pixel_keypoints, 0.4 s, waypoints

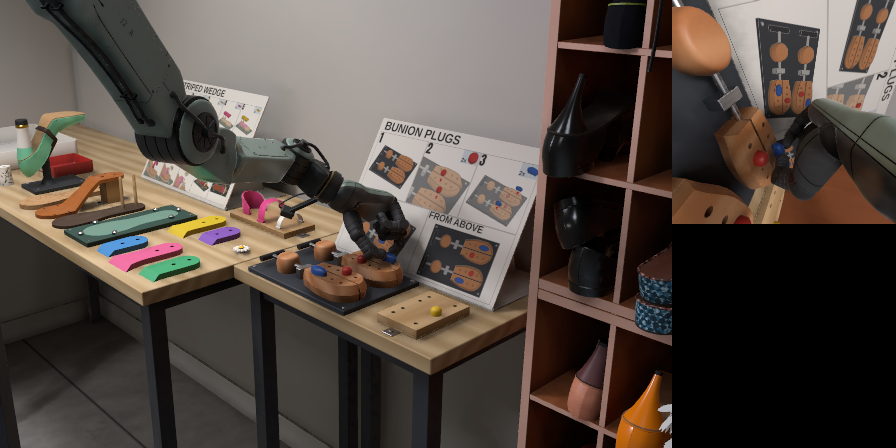R 107 61 1488, 47 85 -24, 74 -23 63, 4, tips 23 38 129, 25 69 131, 8 53 80, -14 51 71. Camera 597, -1 -95 -32

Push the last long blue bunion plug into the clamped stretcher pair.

R525471501552553503558549500t500502499i500499499m500500499r500500499
